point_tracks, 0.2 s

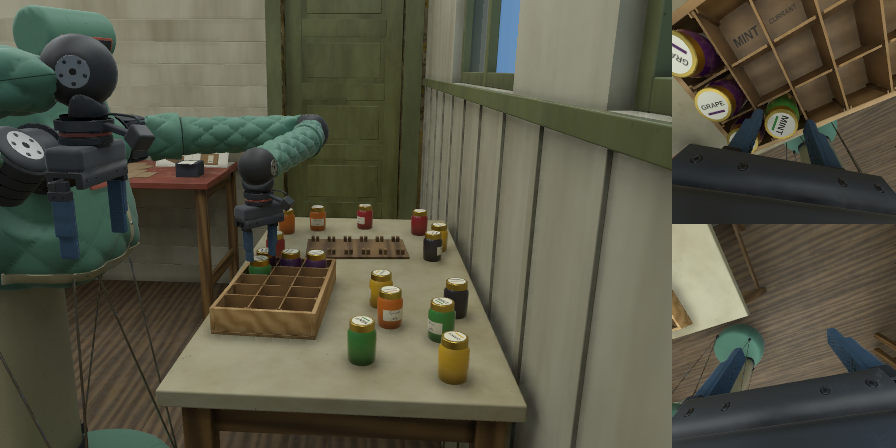R -314 15 757, -1 97 26, -14 26 -96, 110. L -178 70 1374, 1 97 26, -73 18 -66, 55. Base. Camera 526, 0 -97 -26
0: (85.8, 143.0, 0.726)
1: (119.9, 221.9, 0.819)
2: (66.6, 249.5, 0.695)
10: (258.1, 203.2, 1.343)
11: (247.1, 255.8, 1.349)
12: (272.7, 249.0, 1.399)
base: (0.000, 0.000, 0.000)

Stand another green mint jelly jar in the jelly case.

0: (85.8, 143.3, 0.726)
1: (120.0, 222.3, 0.819)
2: (66.7, 249.9, 0.695)
10: (266.3, 202.0, 1.307)
11: (252.3, 256.8, 1.308)
12: (283.4, 248.4, 1.368)
base: (0.000, 0.000, 0.001)
